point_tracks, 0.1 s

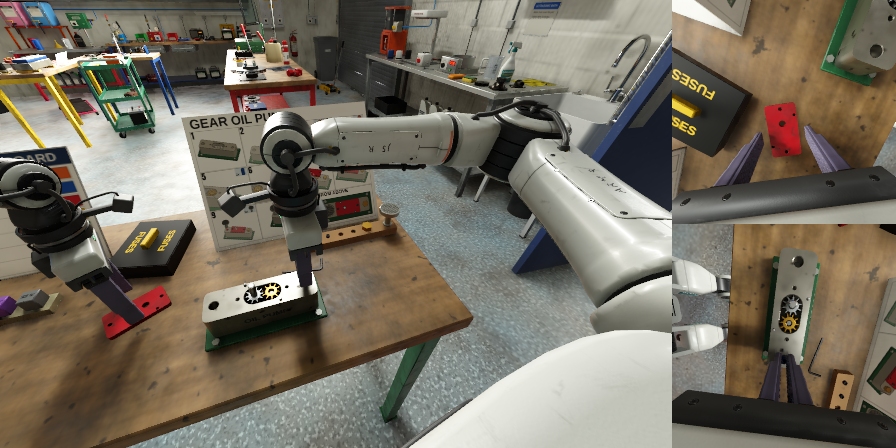R -60 99 473, 0 76 65, -30 -62 73, 10. L -398 148 477, 0 76 65, 70 46 -54, 76. Base. Camera 462, 0 -76 -65
0: (297.5, 227.4, 0.395)
1: (305.2, 281.3, 0.462)
2: (301.9, 269.1, 0.484)
10: (86.3, 258.0, 0.399)
11: (133.5, 316.9, 0.451)
12: (121.0, 285.4, 0.503)
base: (0.000, 0.000, 0.000)

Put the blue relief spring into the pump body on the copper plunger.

0: (297.7, 229.5, 0.398)
1: (305.2, 282.3, 0.466)
2: (302.2, 270.9, 0.486)
10: (86.4, 258.0, 0.399)
11: (133.5, 316.9, 0.451)
12: (121.0, 285.3, 0.503)
